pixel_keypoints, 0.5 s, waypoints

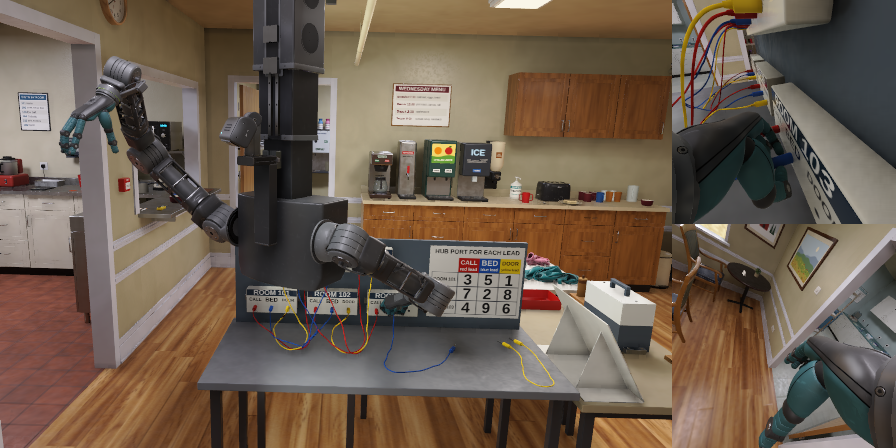R -612 -188 1255, -3 98 19, -55 15 -82, 96, tips 15 -12 123, 21 106 124, 4 106 125, -13 107 122. L 230 362 2001, 1 76 65, 100 3 -5, 8, tips 13 -32 104, 18 -65 108, 6 -45 63, -10 -43 56. Base. Camera 812, 3 -98 -19

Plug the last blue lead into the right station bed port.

R255315500 L558600496561630496551629496t505505502i499498500m500501510r500502508 B500500500
